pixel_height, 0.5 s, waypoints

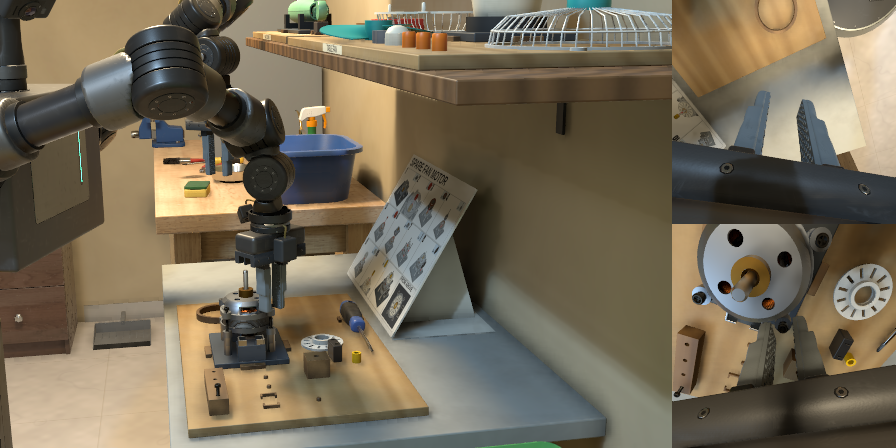R -108 450 1407, -1 100 0, 69 0 72, 18. L -223 277 1690, 0 100 0, -90 0 44, 27. Base. Camera 558, 0 22 97, 100 1 0

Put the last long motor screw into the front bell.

R264291134500501500511 L218168281 B500500500
